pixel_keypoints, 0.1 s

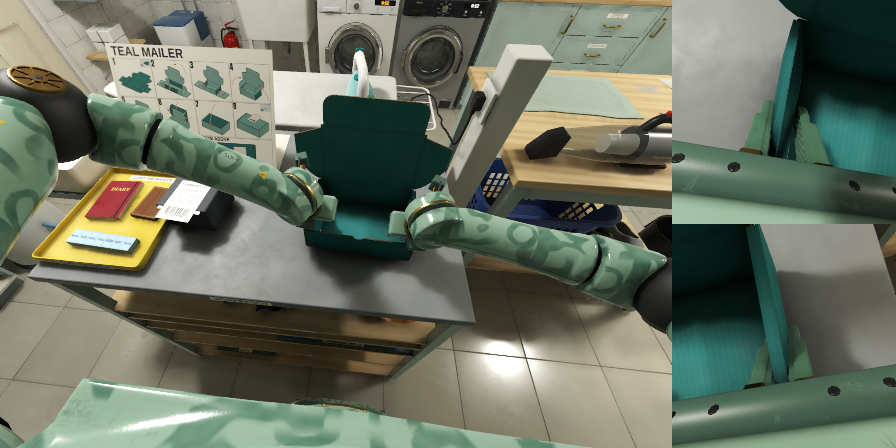R 169 16 621, 8 10 99, 99 14 -9, 9. L -45 -29 633, 10 7 99, 98 15 -11, 23. Base. Head 6 53. Camera 526, 0 -60 -80

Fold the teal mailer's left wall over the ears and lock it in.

R582510519566513515576514516 L466470509484481509471478506
